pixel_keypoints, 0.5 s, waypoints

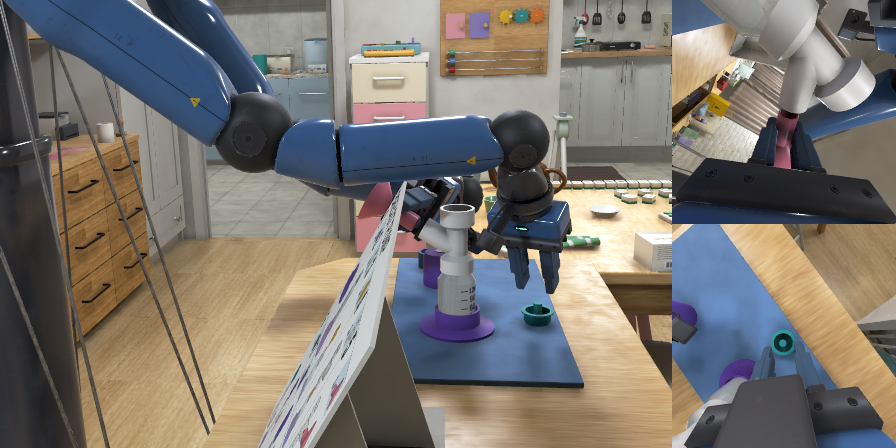R 276 75 1061, 25 79 56, 84 11 -54, 30. L 87 -16 1072, -52 13 -85, 44 -81 -39, 23. Base. Camera 1255, -3 -97 -26

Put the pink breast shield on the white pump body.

R689476500 L597468500567468502556500499 B500500500
